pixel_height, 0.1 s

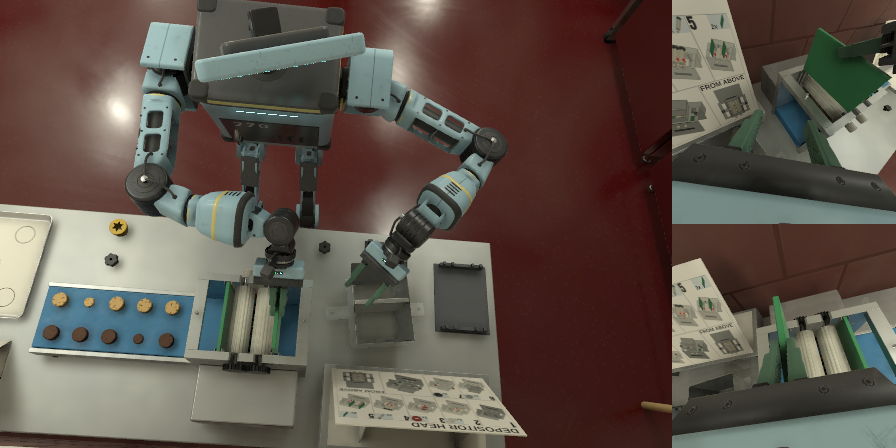R -52 1156 288, -4 68 -73, -100 0 5, 10. L 145 1177 342, -57 57 -58, -71 0 70, 58. Base. Camera 1506, 7 91 40, 100 -7 0

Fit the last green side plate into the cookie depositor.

R276309345500500501490 L359291328 B500500500
